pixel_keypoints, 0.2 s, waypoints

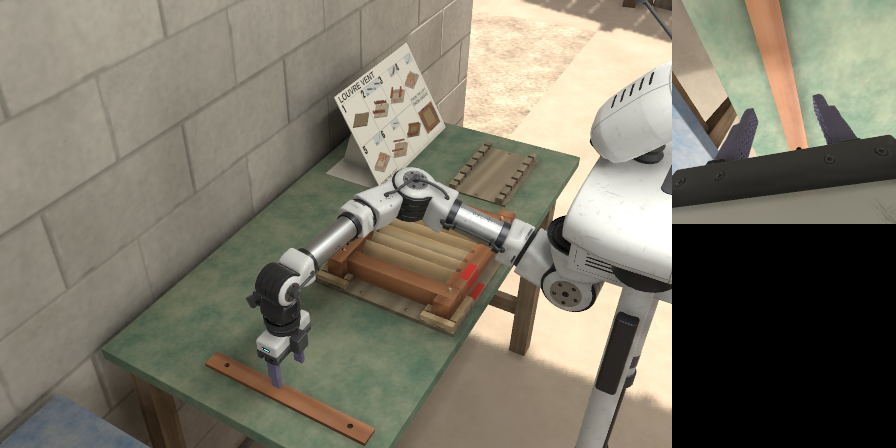R -95 286 1411, 4 80 60, 53 -53 66, 65. Base. Camera 1171, -4 -80 -60

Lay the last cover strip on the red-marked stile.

R447659507 B500500500
